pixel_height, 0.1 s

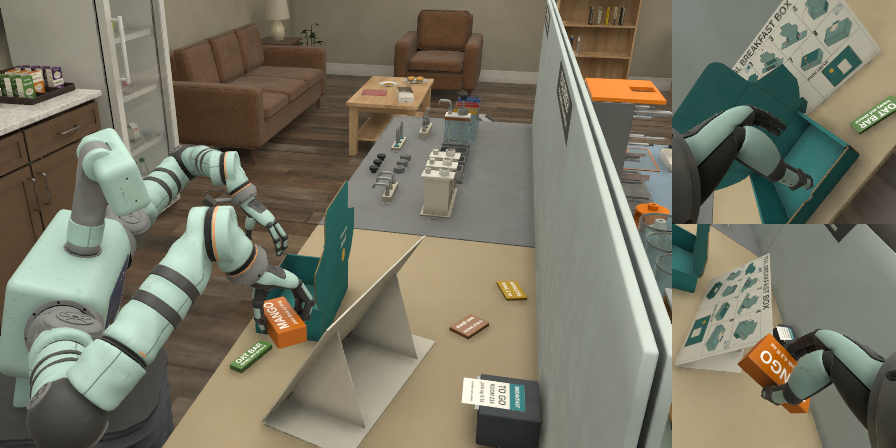R -89 558 862, 0 100 0, 90 0 44, 42, tips 13 12 104, 18 67 105, 3 67 105. L -171 675 1353, 0 100 0, -91 0 41, 70, tips 12 2 105, 18 -81 105, 4 -81 105. Base. Camera 878, 0 41 91, 100 1 0

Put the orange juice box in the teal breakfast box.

R280320320500500500485t501516498i499490498m500496499 L263247203500500500499t500500500i500500500m500500500 B503553474
